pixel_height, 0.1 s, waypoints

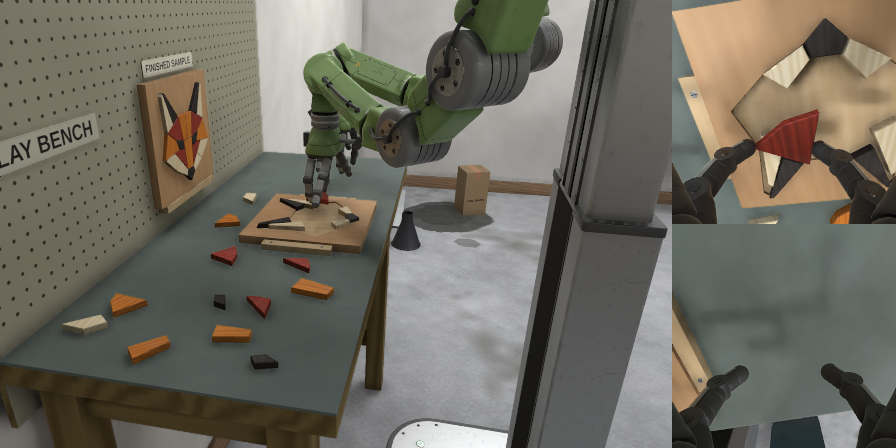R 14 384 1295, 0 100 0, 38 0 93, 126, tips 18 -98 132, 18 106 126, -18 41 146, -18 -41 146. L -22 391 1085, 0 100 0, -35 0 -94, 126, tips 18 102 129, 18 -106 126, -18 -33 147, -18 33 147. Base. Camera 449, 0 39 92, 100 0 0

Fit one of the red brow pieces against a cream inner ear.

R340162065500500500500t500502502i500500500m500500500r500500500 L324200040500500500500t500500500i500500500m500507499r500493499 B500500500
